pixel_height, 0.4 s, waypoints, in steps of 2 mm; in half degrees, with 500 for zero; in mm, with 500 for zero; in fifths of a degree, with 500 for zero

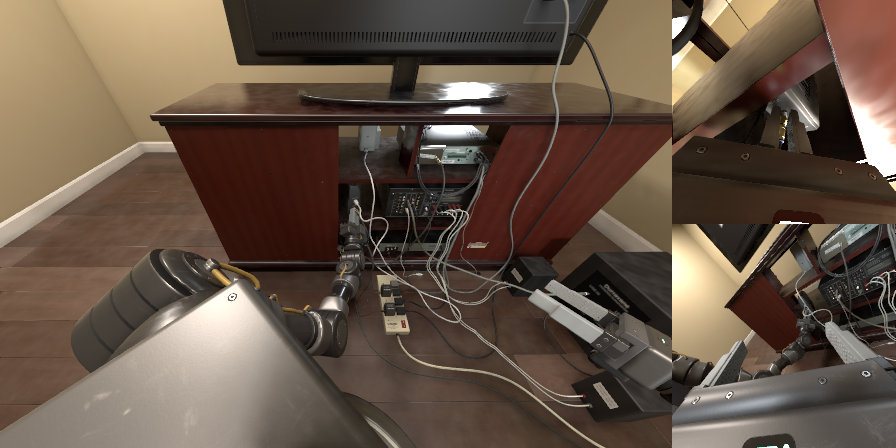R 345 324 197, -51 7 85, 79 43 44, 110. L 75 568 716, 6 -31 95, -67 -72 -19, 12. Head 45 41. Camera 812, 0 66 75, 100 0 0

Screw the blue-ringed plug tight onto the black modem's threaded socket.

R549293244 L353211124492499530488 E501500
